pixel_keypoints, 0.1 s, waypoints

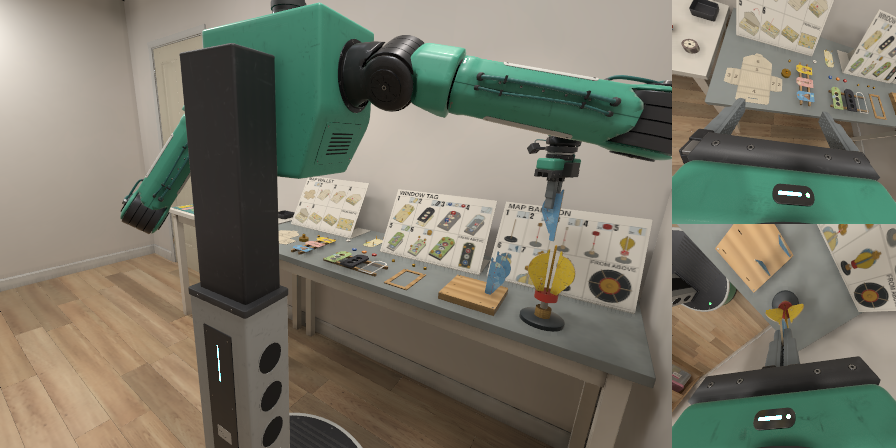R 580 -54 894, -2 97 26, 91 -9 40, 2. L -425 -164 1343, 59 47 65, 72 4 -69, 110. Base. Camera 500, 2 -97 -26

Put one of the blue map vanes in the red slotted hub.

R721401500710469502714468498 L370413500403437500387439500 B500501500
